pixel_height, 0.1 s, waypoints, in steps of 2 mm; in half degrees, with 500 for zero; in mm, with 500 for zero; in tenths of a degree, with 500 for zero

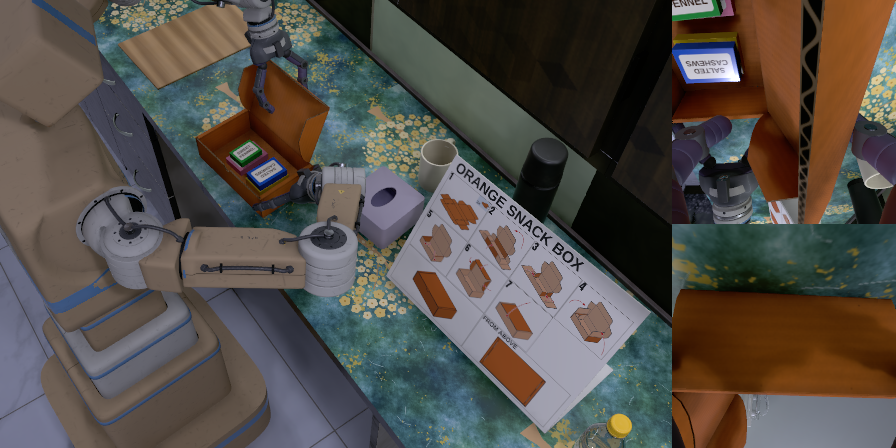R -109 1162 967, -50 67 55, -74 0 -67, 126, tips 0 -78 143, 0 81 142. L -106 1024 1102, 24 94 -24, 76 -3 65, 73, tips 0 45 146, 0 -44 147. Base. Camera 2006, 0 80 60, 100 0 0

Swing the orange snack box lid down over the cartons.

R285186422500499500500t500518506i500476508 L275097497500500500499t500499500i500500499 B500500500
